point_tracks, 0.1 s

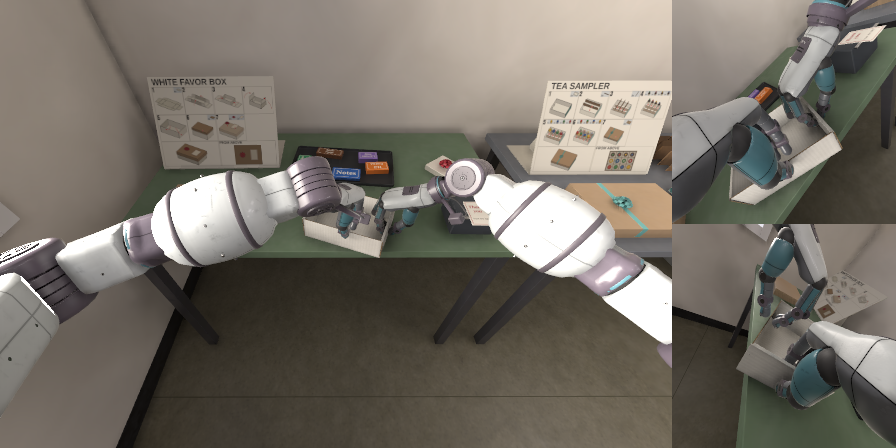R 146 13 767, -13 64 76, -92 -37 16, 1, tips 22 49 151, 31 69 153, 6 71 153. L 31 9 709, 1 65 76, -42 69 -59, 10, tips 21 -41 153, 30 -72 154, 6 -72 154. Base. Head 0 47. Camera 1384, 0 -68 -73
0: (400.8, 197.1, 0.676)
1: (391.0, 229.2, 0.766)
2: (384.0, 226.4, 0.769)
3: (0.022, 0.049, 0.151)
4: (0.031, 0.069, 0.153)
5: (0.006, 0.071, 0.153)
10: (348.2, 191.8, 0.619)
11: (344.7, 230.5, 0.700)
12: (349.4, 222.2, 0.718)
13: (0.021, -0.041, 0.153)
14: (0.030, -0.072, 0.154)
15: (0.006, -0.072, 0.154)
base: (0.000, 0.000, 0.000)
head: (0.000, 0.819)

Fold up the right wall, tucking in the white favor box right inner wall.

0: (399.7, 196.9, 0.677)
1: (391.2, 229.3, 0.766)
2: (384.2, 226.8, 0.770)
3: (0.027, 0.077, 0.138)
4: (0.029, 0.052, 0.146)
5: (0.006, 0.063, 0.149)
10: (351.1, 195.4, 0.585)
11: (348.7, 232.9, 0.675)
12: (355.5, 218.9, 0.696)
13: (0.021, -0.033, 0.154)
14: (0.030, -0.081, 0.155)
15: (0.006, -0.080, 0.155)
